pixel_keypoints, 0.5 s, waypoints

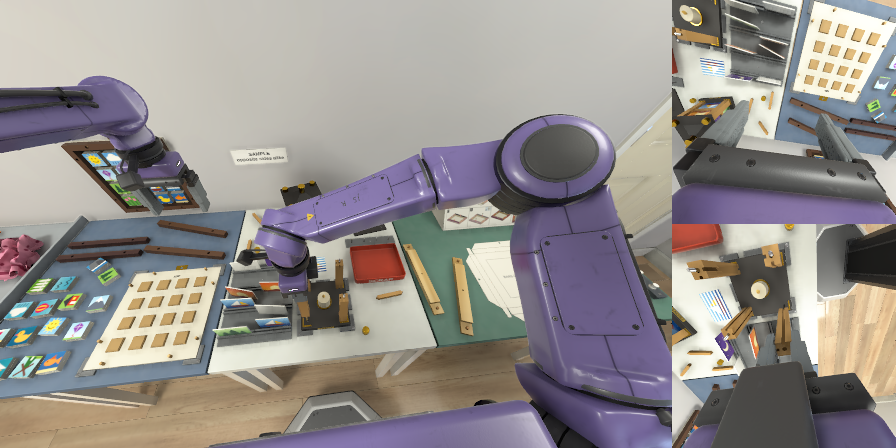R -82 155 515, 1 67 74, 12 74 -66, 21. L -354 -41 511, 0 67 74, -99 8 -8, 94. Base. Camera 701, 0 -67 -74

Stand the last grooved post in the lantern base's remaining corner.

R459581600466605578467625591 L313402500 B500500500
